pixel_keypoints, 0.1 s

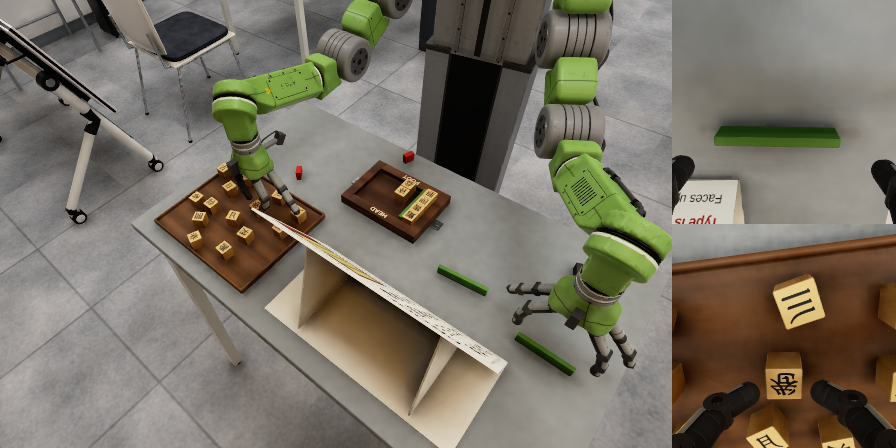R -170 -63 1017, 6 63 77, 69 53 -49, 126, tips 18 -99 132, 18 104 128, -18 25 147, -18 -24 147. L 378 187 749, 6 63 77, 73 50 -47, 126, tips 18 99 131, 18 -103 128, -18 -67 146, -18 68 147. Base. Camera 782, -6 -63 -77

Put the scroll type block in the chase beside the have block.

R415404510407439509445487509t500500500i500500500m500500500r500500500 L748611500766706500682627500t500500500i500500500m500500500r500500500 B500500500
